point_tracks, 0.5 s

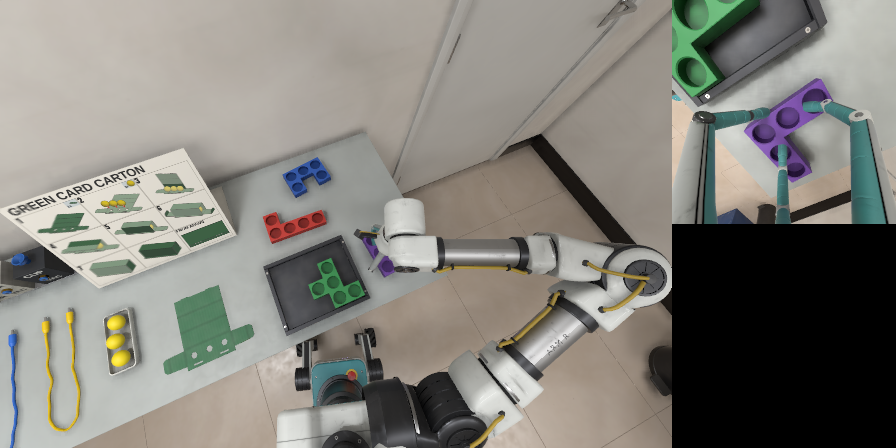R 138 94 815, 0 35 94, 60 -75 28, 62, tips 0 -30 196, 36 16 199, -38 19 199. Base. Camera 1639, 0 -36 -93
0: (388.0, 243.0, 0.702)
1: (373.2, 265.0, 0.803)
2: (388.3, 243.7, 0.826)
3: (0.000, -0.030, 0.196)
4: (0.036, 0.016, 0.199)
5: (-0.038, 0.019, 0.199)
base: (0.000, 0.000, 0.000)

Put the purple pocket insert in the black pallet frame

0: (388.6, 236.9, 0.653)
1: (376.4, 260.3, 0.755)
2: (385.5, 239.5, 0.776)
3: (0.000, 0.002, 0.186)
4: (-0.021, -0.008, 0.176)
5: (0.020, -0.011, 0.175)
